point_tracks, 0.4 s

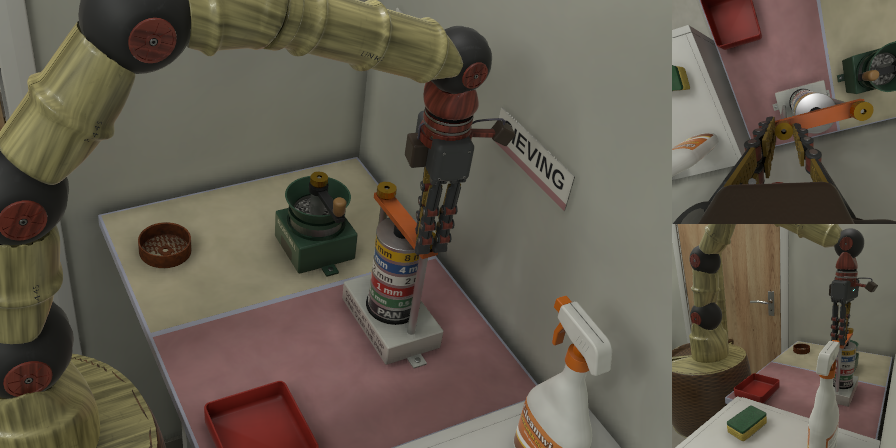R 131 11 1316, -7 77 64, -22 -64 74, 27. Camera 1088, 7 -77 -64
0: (439.1, 162.5, 1.240)
1: (432.1, 241.7, 1.299)
2: (422.3, 220.2, 1.334)

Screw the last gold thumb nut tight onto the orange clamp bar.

0: (438.7, 163.4, 1.239)
1: (418.2, 238.7, 1.303)
2: (435.2, 224.6, 1.329)
